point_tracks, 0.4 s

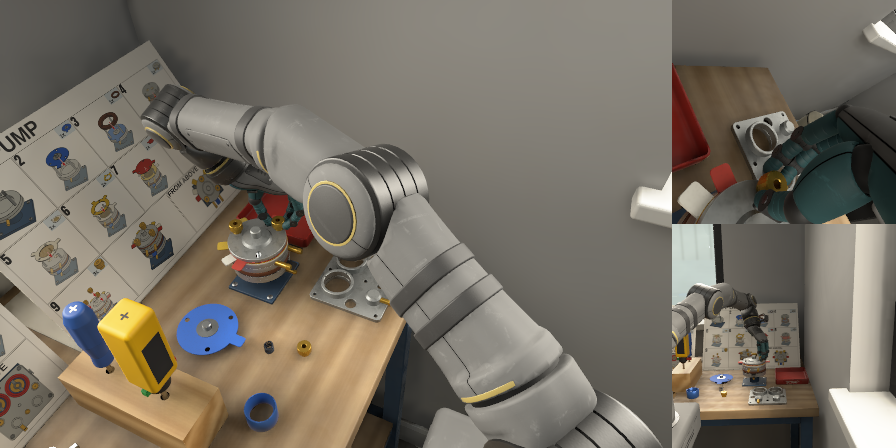R -86 -6 778, 3 72 69, 100 -2 -2, 13, tips 13 26 104, 20 50 105, 5 52 105. Base. Camera 638, -3 -72 -69
0: (267.5, 153.2, 0.695)
1: (266.3, 219.0, 0.778)
2: (288.0, 218.5, 0.778)
3: (0.013, 0.026, 0.104)
4: (0.020, 0.050, 0.105)
5: (0.005, 0.052, 0.105)
base: (0.000, 0.000, 0.000)

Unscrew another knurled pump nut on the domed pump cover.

0: (267.8, 153.0, 0.695)
1: (271.9, 221.3, 0.774)
2: (283.4, 215.8, 0.782)
3: (0.014, 0.038, 0.101)
4: (0.019, 0.045, 0.103)
5: (0.005, 0.045, 0.103)
